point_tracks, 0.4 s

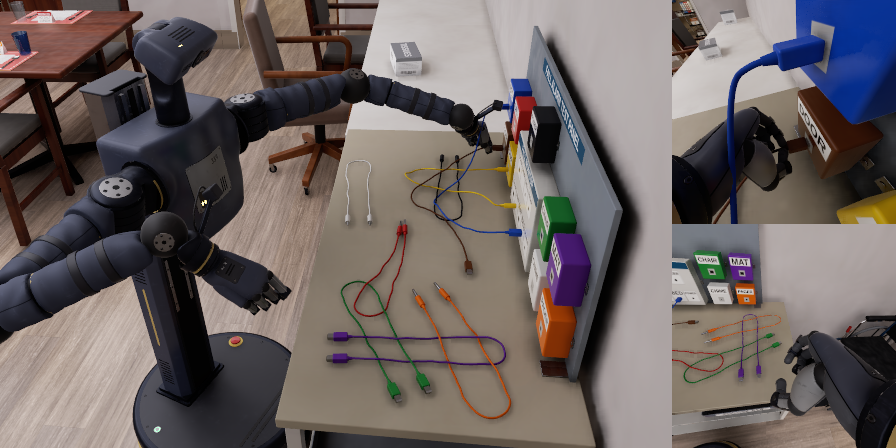R -118 122 1087, 30 46 84, 85 27 -46, 14, tips 18 26 107, 18 67 108, 6 43 75, -10 40 67, -21 39 59. L 474 -225 1863, 53 72 45, -11 59 -80, 0, tips 15 -37 106, 19 -53 106, 7 -44 68, -10 -41 60, -22 -40 55. Base. Camera 941, -4 -82 -57
0: (239.6, 264.2, 0.987)
1: (261.2, 288.1, 1.095)
2: (276.5, 294.4, 1.079)
3: (0.018, 0.026, 0.107)
4: (0.018, 0.067, 0.108)
5: (0.006, 0.043, 0.075)
6: (-0.010, 0.040, 0.067)
7: (-0.021, 0.039, 0.059)
10: (473.4, 118.0, 1.809)
11: (490.5, 150.8, 1.855)
12: (489.9, 147.6, 1.871)
13: (0.015, -0.037, 0.106)
14: (0.019, -0.053, 0.106)
15: (0.007, -0.044, 0.068)
16: (-0.010, -0.041, 0.060)
17: (-0.022, -0.040, 0.055)
base: (0.000, 0.000, 0.000)

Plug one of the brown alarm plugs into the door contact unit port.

0: (238.7, 264.7, 0.986)
1: (260.2, 288.5, 1.094)
2: (275.6, 294.8, 1.078)
4: (0.018, 0.068, 0.108)
10: (480.9, 119.3, 1.800)
11: (498.0, 152.5, 1.844)
12: (497.5, 149.2, 1.861)
13: (0.020, -0.056, 0.094)
14: (0.023, -0.036, 0.096)
15: (0.007, -0.044, 0.067)
16: (-0.010, -0.041, 0.059)
17: (-0.021, -0.040, 0.054)
base: (0.000, 0.000, 0.001)
